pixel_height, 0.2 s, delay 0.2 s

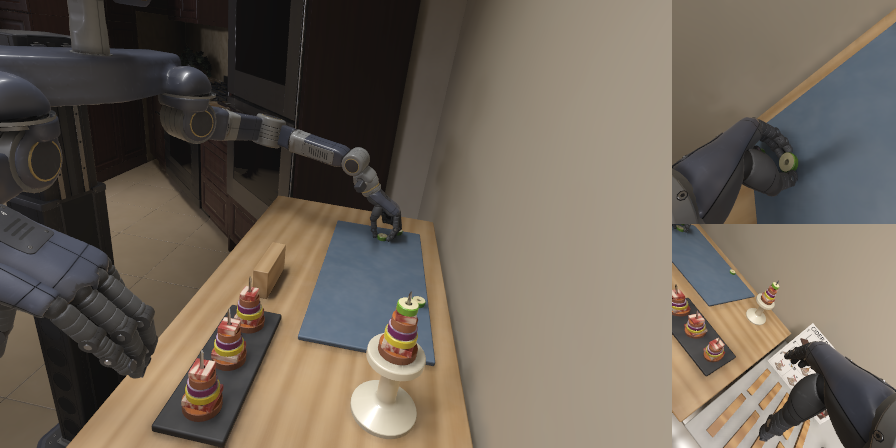R -199 268 269, 0 100 1, 98 0 18, 96, tips 15 -12 123, 21 106 124, 4 106 125, -13 107 122, -28 104 102. L 206 514 1080, 0 100 0, -99 0 15, 25, tips 15 -26 125, 24 -65 126, 6 -66 126, -10 -40 66, -21 -39 59. Base. Camera 542, 5 42 91, 99 -12 0

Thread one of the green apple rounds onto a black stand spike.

R071345273 L382231037500500500484t501490497i499503499m500504498r500500497l501499498 B500500500
